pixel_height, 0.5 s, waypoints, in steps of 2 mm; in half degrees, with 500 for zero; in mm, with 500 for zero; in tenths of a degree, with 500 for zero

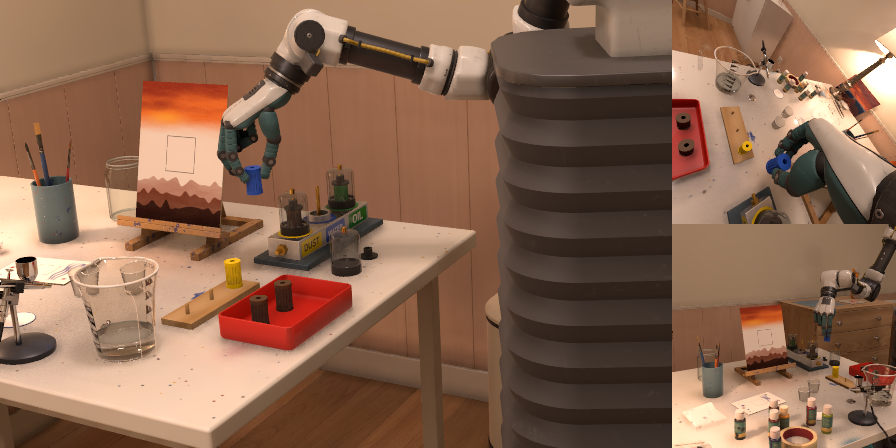R -153 436 1629, -1 100 0, -98 -1 -19, 15, tips 15 31 124, 24 61 125, 5 62 125, -10 43 56, -22 42 51. Base. Camera 1338, -2 31 95, 100 6 0

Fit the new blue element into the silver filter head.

R310143453500535500486t502518494i498491497m500491496r500500500l500500500 B500500500
